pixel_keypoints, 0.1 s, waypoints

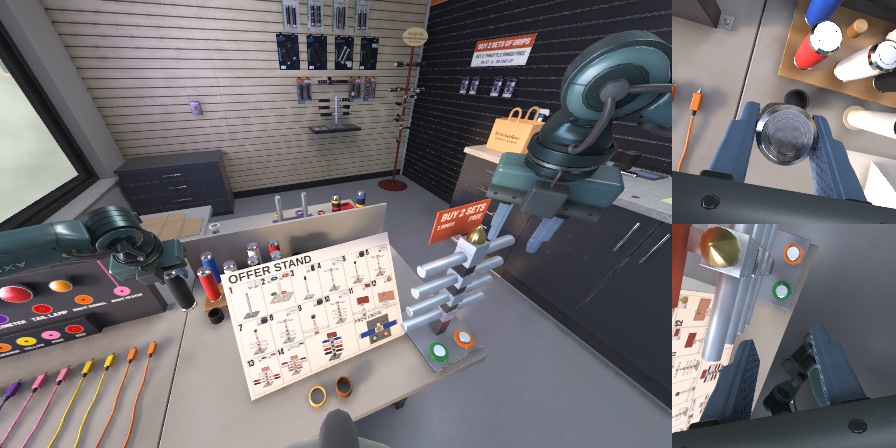R 272 20 343, 12 73 68, 81 33 -49, 39. L -387 124 531, -15 55 82, 92 -22 32, 36. Base. Head 0 34. Camera 625, 0 -83 -56

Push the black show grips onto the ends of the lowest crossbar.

R715411500651506500697527500 L308543503341574491331579512 B513527573 E498500
